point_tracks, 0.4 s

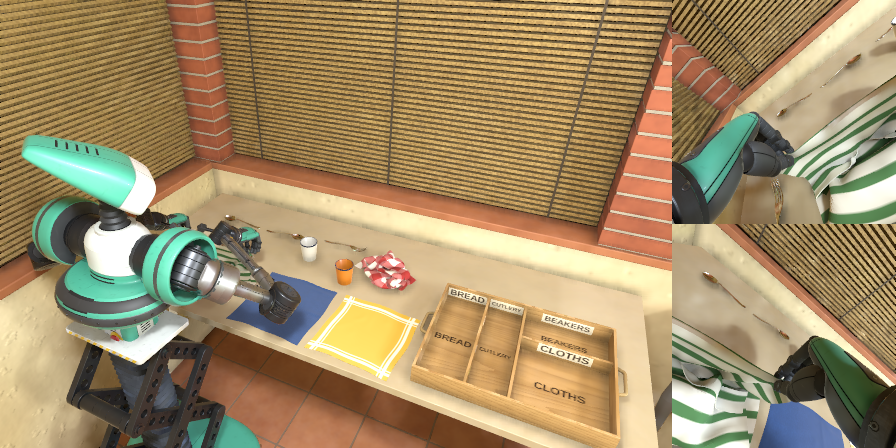R -321 95 1695, 11 71 69, 41 -67 62, 0, tips 14 37 126, 21 50 126, 3 48 125, -13 47 122, -28 49 109. L -574 46 1785, 13 68 72, -40 70 -59, 0, tips 15 -39 125, 22 -52 126, 4 -49 125, -13 -47 122, -28 -49 109. Base. Camera 1915, -1 -84 -54
0: (239.2, 225.7, 1.612)
1: (246.0, 250.8, 1.689)
2: (248.9, 247.0, 1.701)
3: (0.014, 0.037, 0.126)
4: (0.021, 0.050, 0.126)
5: (0.003, 0.048, 0.125)
6: (-0.013, 0.047, 0.122)
7: (-0.028, 0.049, 0.109)
10: (174.4, 213.4, 1.699)
11: (184.7, 236.9, 1.779)
12: (187.8, 233.2, 1.791)
13: (0.015, -0.039, 0.125)
14: (0.022, -0.052, 0.126)
15: (0.004, -0.049, 0.125)
16: (-0.013, -0.047, 0.122)
17: (-0.028, -0.049, 0.109)
base: (0.000, 0.000, 0.000)

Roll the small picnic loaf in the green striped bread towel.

0: (231.1, 238.2, 1.582)
1: (241.3, 259.8, 1.670)
2: (244.1, 255.4, 1.680)
3: (0.016, 0.050, 0.122)
4: (0.020, 0.044, 0.124)
5: (0.004, 0.046, 0.124)
10: (166.9, 225.1, 1.678)
11: (180.4, 245.1, 1.769)
12: (183.3, 240.9, 1.778)
13: (0.016, -0.050, 0.122)
14: (0.021, -0.045, 0.124)
15: (0.004, -0.047, 0.124)
16: (-0.013, -0.048, 0.121)
